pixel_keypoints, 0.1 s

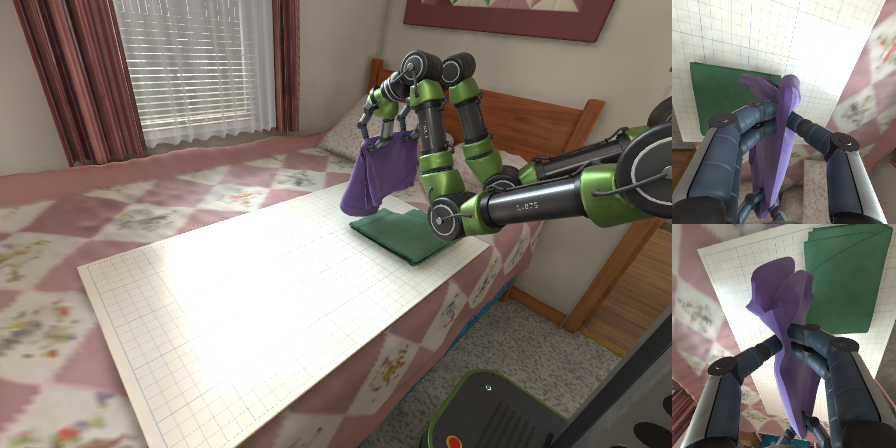R 223 -277 1019, -22 75 62, 61 60 -52, 0, tips 0 -7 141, 12 9 144, -12 9 145. L 96 -223 909, -22 75 62, -73 -55 40, 0, tips 0 6 141, 12 -9 145, -12 -9 144. Base. Camera 614, 9 -84 -53

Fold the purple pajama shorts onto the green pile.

R584311499567365500571370500t500522486i500480490m500480490 L545318499528377501537384497t500479487i500520490m500520490 B499469501
